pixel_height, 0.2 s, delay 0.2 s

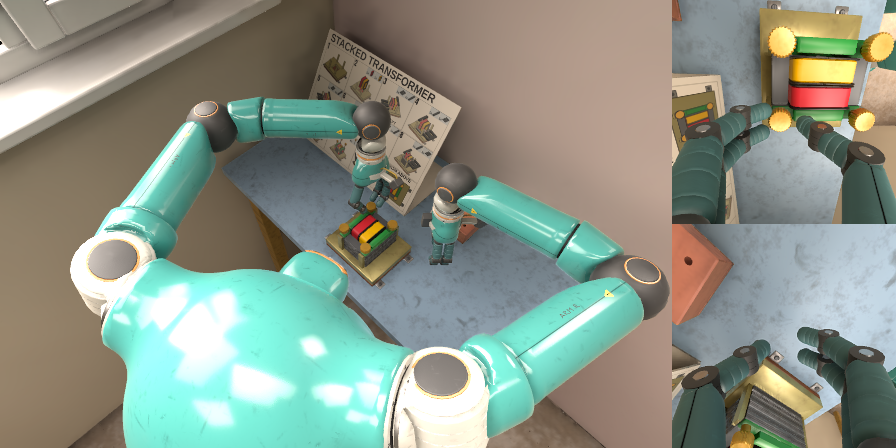R 178 840 464, 0 100 -1, -3 -1 -100, 25, tips 0 -22 145, 12 21 147, -12 20 146. L 33 801 566, -1 99 -11, -75 -8 -66, 24, tips 0 20 145, 12 -20 147, -12 -21 146. Base. Camera 916, -5 84 54, 100 6 0

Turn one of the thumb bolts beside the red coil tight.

R436248076t500500500i500500500m500501500 L370203114501390512502t500501500i500498500m500500499 B500500500
